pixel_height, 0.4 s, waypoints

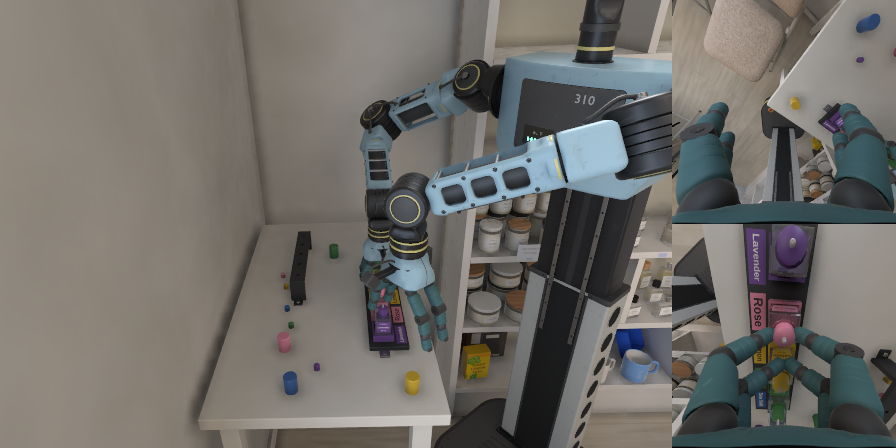R 82 647 920, -1 100 0, -100 -1 -7, 16, tips 18 -16 131, 19 16 130, -19 6 127, -19 -6 127. L 99 498 607, 0 100 0, -59 0 81, 112, tips 19 66 131, 19 -66 131, -19 -66 131, -19 66 131. Base. Camera 741, -2 46 89, 100 4 0

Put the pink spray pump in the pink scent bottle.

R386286093501626500485t500510497i500482493m500493497r500506497 L405317243500500500500 B500500500
